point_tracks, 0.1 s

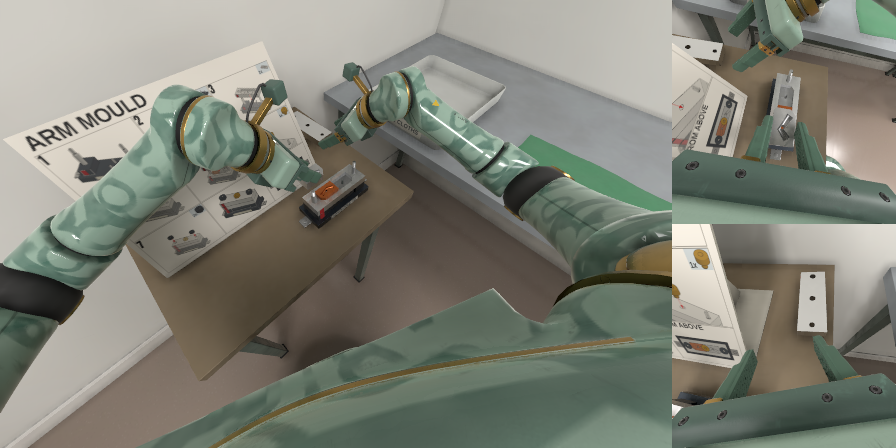R -10 -229 595, -62 4 78, 47 -79 41, 74. L -54 -101 451, 49 3 87, 65 65 -38, 29. Base. Camera 481, 0 -51 -86
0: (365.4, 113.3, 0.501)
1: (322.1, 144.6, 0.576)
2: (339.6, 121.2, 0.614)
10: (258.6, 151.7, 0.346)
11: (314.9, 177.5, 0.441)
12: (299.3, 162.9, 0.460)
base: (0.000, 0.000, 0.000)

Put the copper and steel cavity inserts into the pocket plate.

0: (352.7, 111.4, 0.536)
1: (311.9, 134.0, 0.613)
2: (333.8, 115.4, 0.649)
10: (289.0, 147.2, 0.378)
11: (330.8, 167.7, 0.479)
12: (324.4, 162.1, 0.486)
